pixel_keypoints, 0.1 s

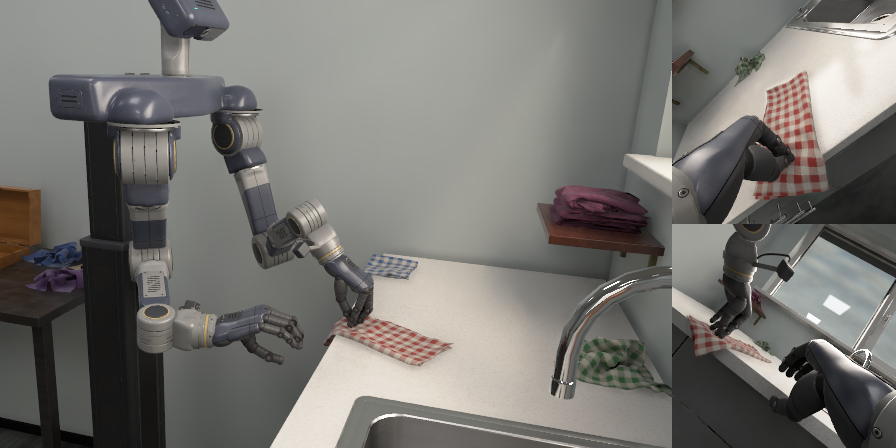R -90 229 1098, 73 64 24, 68 -73 -13, 37, tips 15 21 124, 21 73 125, 4 73 125, -13 73 122, -28 76 109. L 32 204 1256, -5 97 26, -95 -12 29, 0, tips 13 -48 122, 21 -47 125, 5 -52 126, -13 -47 121, -28 -49 109. Base. Camera 1442, 5 -97 -25

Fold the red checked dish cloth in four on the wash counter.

R400631502437707502460672502t500499500i500500500m500500500r500500500l500500500 L517564500510643500519646500t508469481i497520489m500513493r500500500l500500500
